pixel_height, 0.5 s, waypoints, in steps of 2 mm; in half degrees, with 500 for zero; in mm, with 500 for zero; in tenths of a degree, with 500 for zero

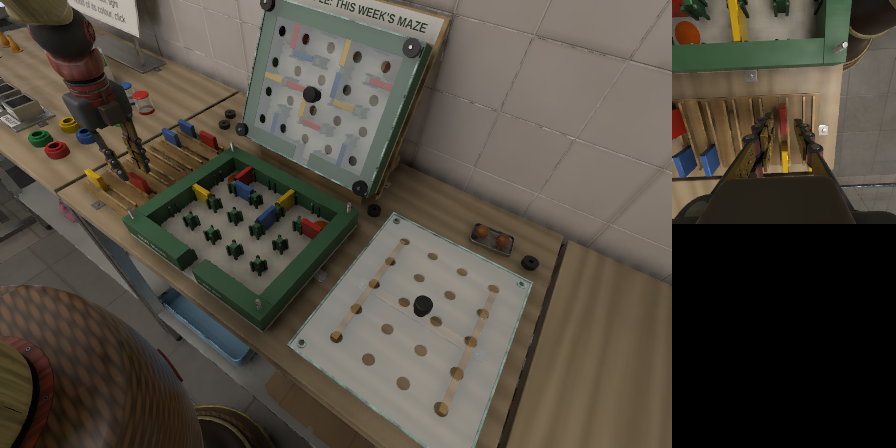R -428 516 592, 0 100 -1, -57 -1 -82, 32. Base. Camera 1453, 4 76 65, 100 -5 0

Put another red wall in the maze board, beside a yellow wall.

R133172460500500500500 B500500500
